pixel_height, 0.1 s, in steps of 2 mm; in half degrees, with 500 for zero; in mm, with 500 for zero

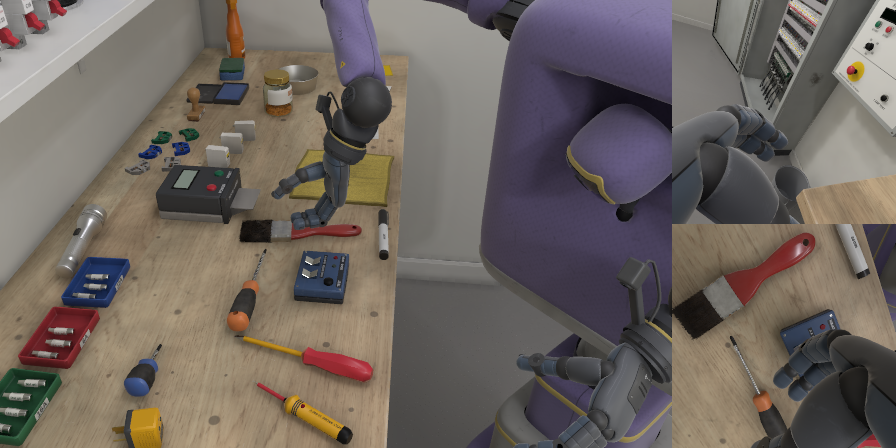R -71 531 785, -86 44 -26, 43 90 12, 46, tips 17 9 106, 26 71 107, 7 71 107. L 194 505 386, -82 51 26, 18 -20 96, 83, tips 17 11 104, 26 -92 107, 7 -92 107. Camera 1574, 0 58 81, 100 0 0

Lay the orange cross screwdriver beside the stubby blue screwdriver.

R288206521485511499501t500500500i500500500m500500500 L529406535500500500500
